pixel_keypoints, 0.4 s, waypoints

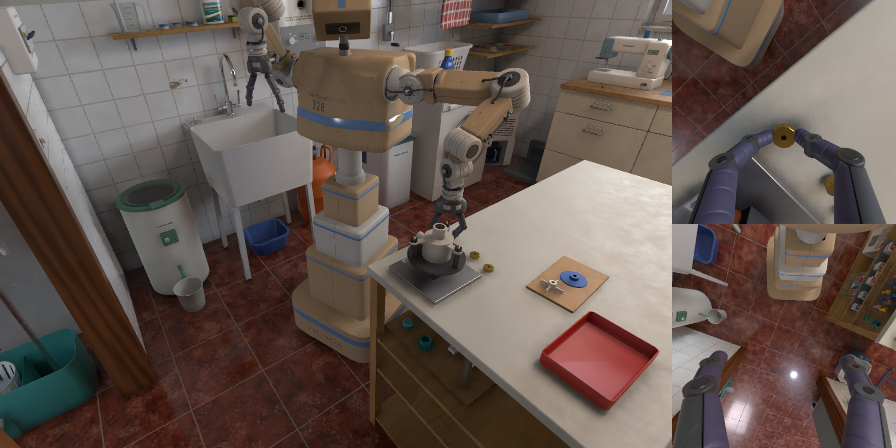R -225 -379 1178, 5 83 55, 80 30 -52, 126, tips 0 -74 146, 0 74 147. L 342 41 1157, 4 83 55, 100 -2 -5, 21, tips 0 19 146, 0 -18 146. Base. Camera 702, -5 -84 -55

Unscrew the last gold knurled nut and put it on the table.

R423261500413317500445326500 L613470501612519501603519501t500493498i500510497 B500500500
